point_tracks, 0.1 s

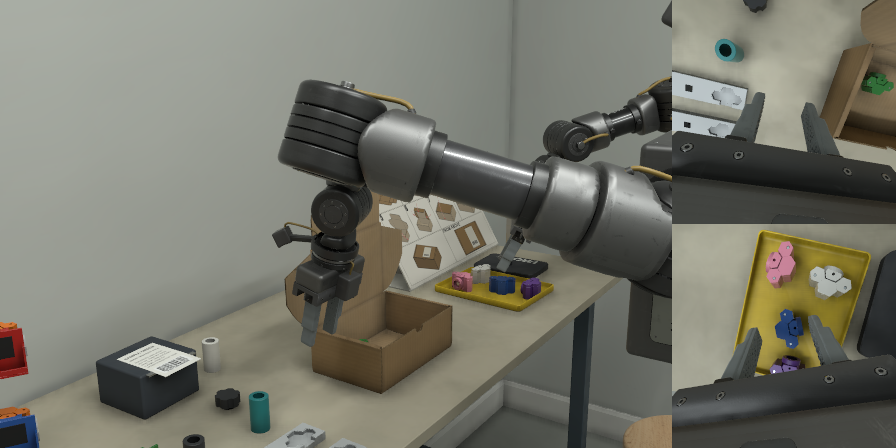R 361 78 1672, -40 85 34, 25 -26 93, 55. L -25 162 1185, -16 90 40, 59 -23 77, 44. Base. Camera 607, -3 -96 -27
0: (530.3, 211.7, 1.630)
1: (502.3, 264.9, 1.637)
2: (503.9, 254.2, 1.707)
10: (331.3, 260.1, 1.137)
11: (331.1, 322.8, 1.209)
12: (305.5, 337.1, 1.160)
base: (0.000, 0.000, 0.000)

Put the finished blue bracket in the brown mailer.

0: (531.0, 212.4, 1.633)
1: (503.0, 265.5, 1.639)
2: (504.7, 254.8, 1.710)
10: (331.3, 260.3, 1.136)
11: (331.0, 323.0, 1.209)
12: (305.5, 337.2, 1.160)
